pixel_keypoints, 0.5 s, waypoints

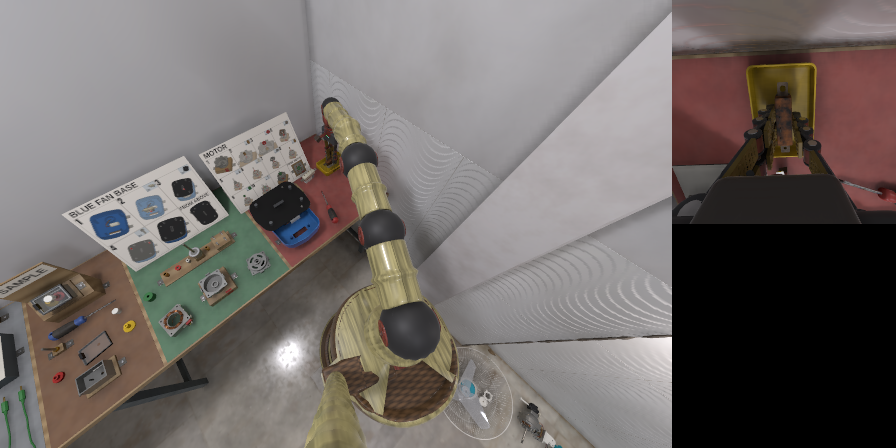R -21 -345 1174, 0 49 87, 65 66 -37, 21. Camera 1705, 0 -49 -87

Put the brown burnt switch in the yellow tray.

R495372501492396504499406499
